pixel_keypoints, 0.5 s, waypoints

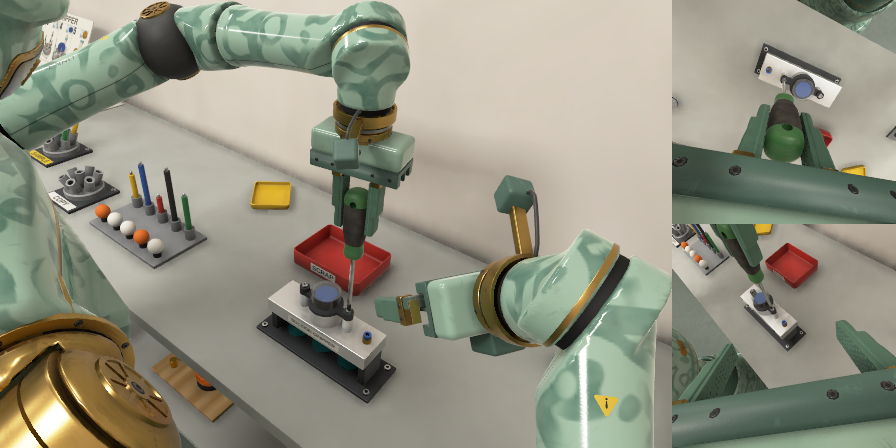R 105 76 503, -27 13 95, 95 -14 29, 110. L 25 -5 606, -4 82 58, -88 -30 36, 32. Base. Camera 614, 5 -82 -57

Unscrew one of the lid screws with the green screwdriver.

R668610502540623501653587502 L526366503512500479525493527 B500499500
